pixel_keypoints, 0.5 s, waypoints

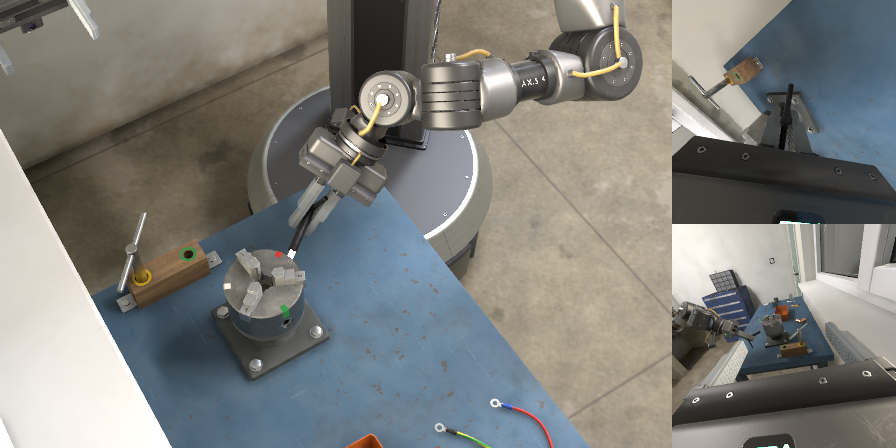R -376 -234 1285, 54 74 -41, -84 45 -30, 110. L -45 -2 1325, -56 76 31, 83 50 26, 12. Camera 1185, -2 -55 -83

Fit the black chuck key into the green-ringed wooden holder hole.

R179149500 L496361495453472494444468488
